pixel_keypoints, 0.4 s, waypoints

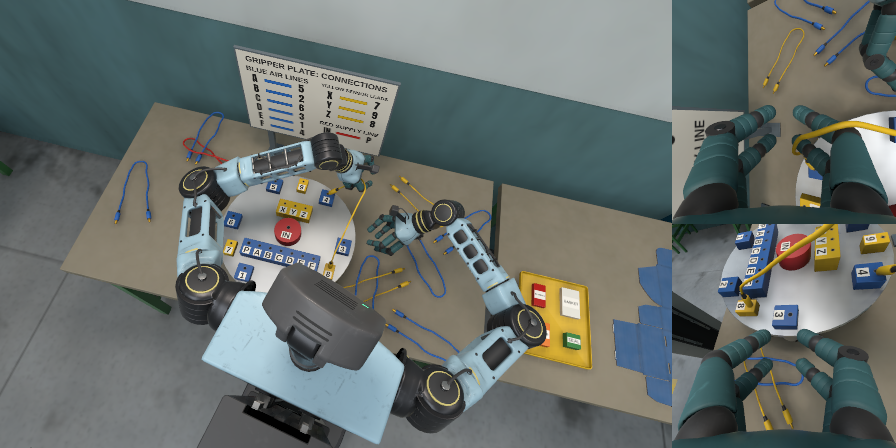R 111 42 1073, -77 31 56, 10 -80 59, 26, tips 19 -21 131, 19 21 131, -19 21 131, -19 -21 131. L 81 -135 1066, 47 14 87, -26 96 -2, 17, tips 19 17 131, 19 -16 131, -19 -16 131, -19 17 131. Base. Camera 1939, 7 -41 -91

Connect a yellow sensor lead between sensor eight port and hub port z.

R565489558523495536526475531i500500500r500500500 L495401486514427488516413488t499499499i500500500m500499500r500500500 B500500500
